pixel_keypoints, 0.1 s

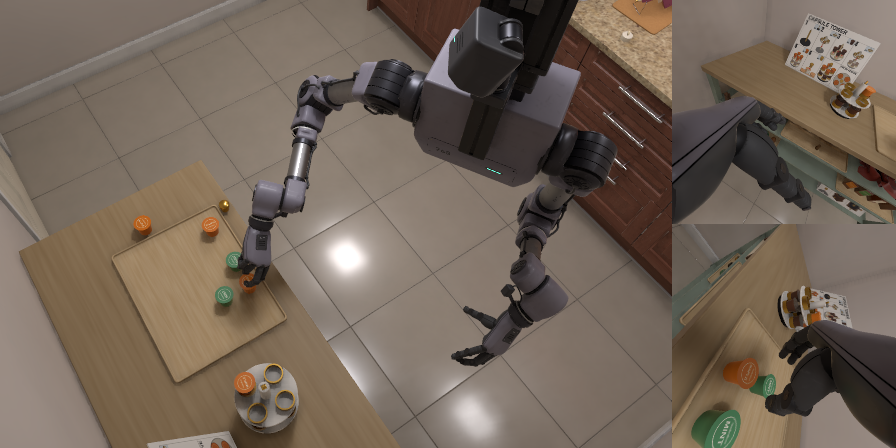R -239 125 1651, -56 56 61, 33 83 -46, 57, tips 15 11 124, 24 83 125, 5 83 125, -11 40 66, -27 38 59. L 307 264 1477, -65 5 76, 24 -93 27, 96, tips 15 12 123, 26 -105 124, 5 -106 125, -16 -106 122, -40 -102 103. Base. Camera 1614, 2 -50 -87

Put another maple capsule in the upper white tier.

R433533501t500500500i500500500m500499500r500500500l500500500 L668669500630627500621697500
